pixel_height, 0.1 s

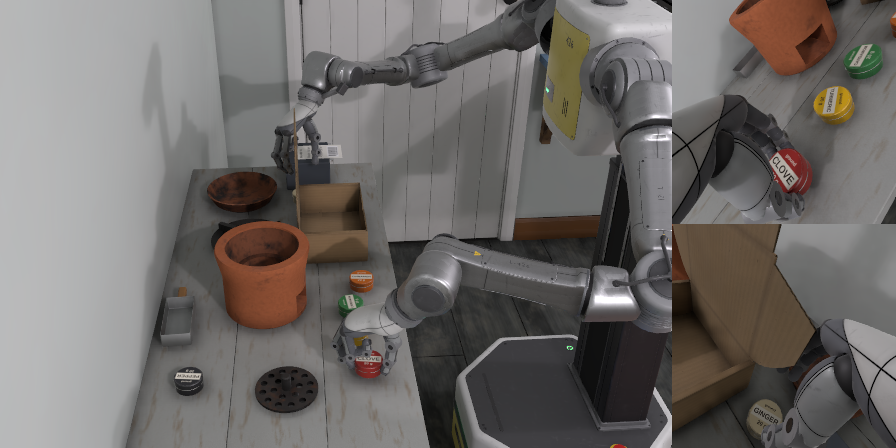R -95 813 1612, 15 96 -22, -83 0 -55, 59, tips 12 13 134, 26 89 136, 7 89 135, -11 43 72. L 41 879 983, 0 100 0, 93 0 -38, 42, tips 14 -20 134, 26 -79 136, 7 -79 135, -11 -45 61. Base. Camera 912, -1 52 85, 100 2 0

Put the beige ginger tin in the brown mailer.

R301163099500500500499t500500500i500500500m500501500r500500500 L366339064500502500485t501482497i498510498m500508497r500499499 B500500500
